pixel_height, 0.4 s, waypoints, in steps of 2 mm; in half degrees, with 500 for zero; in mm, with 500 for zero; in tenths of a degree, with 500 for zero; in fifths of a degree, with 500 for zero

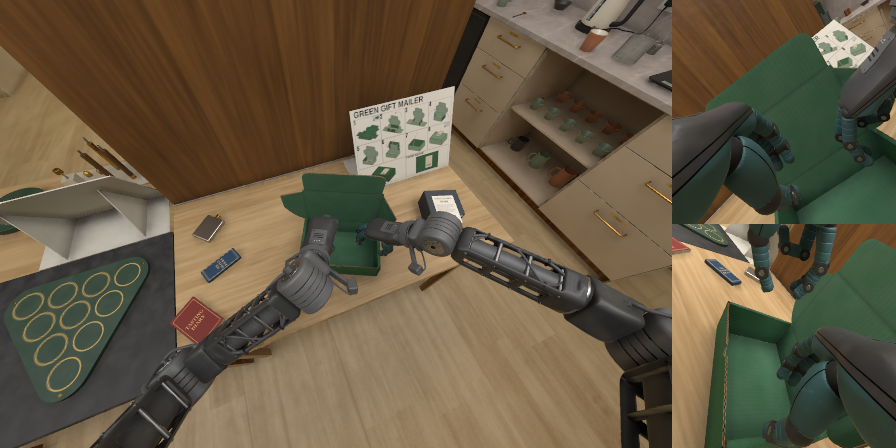R 103 599 270, -9 99 5, -83 -10 55, 50, tips 15 15 124, 24 79 125, 6 80 125, -10 40 66. L -17 528 264, 4 94 35, -11 35 -93, 24, tips 15 -27 124, 24 -66 125, 7 -66 125, -10 -41 66. Base. Head 0 60. Camera 1505, 0 87 50, 100 0 0

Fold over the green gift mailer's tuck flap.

R350247429493512490501t500500500i500500500m500500500r500500500 L322204530510505498501t500500500i500500500m499499500r500500500 B500500500 E500500
